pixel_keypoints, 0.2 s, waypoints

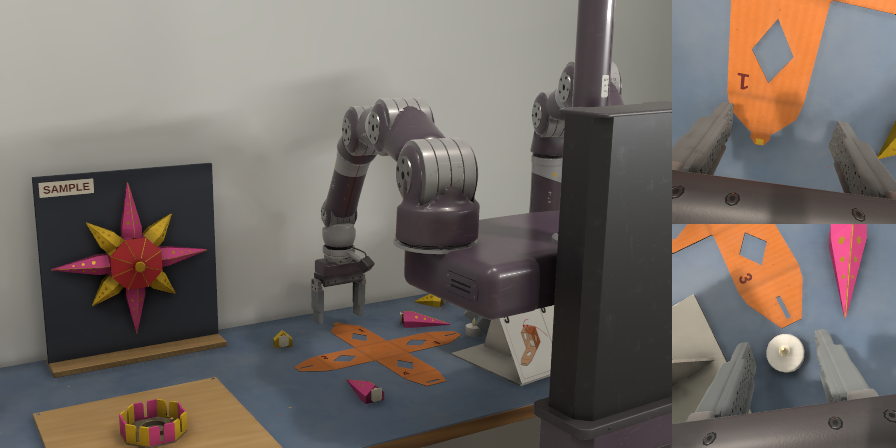R 305 204 1830, -63 78 5, -22 -23 95, 56. L 5 194 1844, -1 97 24, -87 12 -48, 89. Base. Camera 655, 0 -97 -23

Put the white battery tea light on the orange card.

R672584501644657501631640501 L502552500 B500500500
